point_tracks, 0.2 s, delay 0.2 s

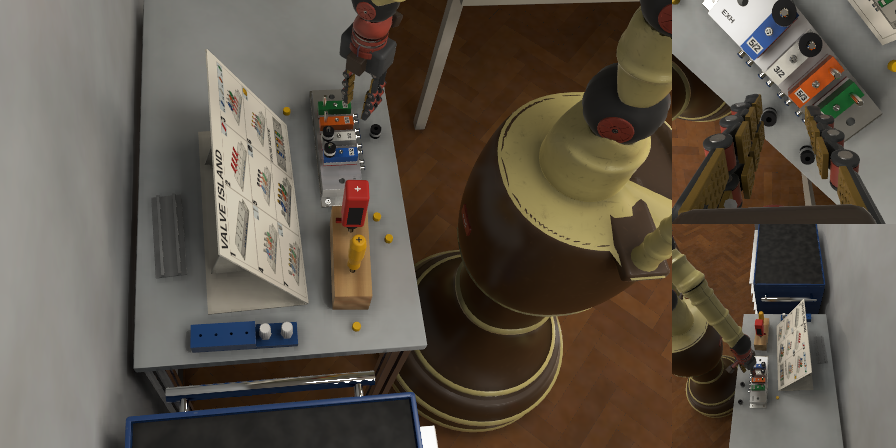R 47 -247 1400, -7 46 88, -82 -53 21, 38. Base. Camera 1280, 7 -46 -89
0: (364.8, 59.1, 1.294)
1: (370.5, 106.5, 1.394)
2: (346.4, 92.2, 1.407)
base: (0.000, 0.000, 0.000)

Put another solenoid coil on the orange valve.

0: (383.3, 73.8, 1.368)
1: (382.4, 121.5, 1.463)
2: (369.8, 100.5, 1.486)
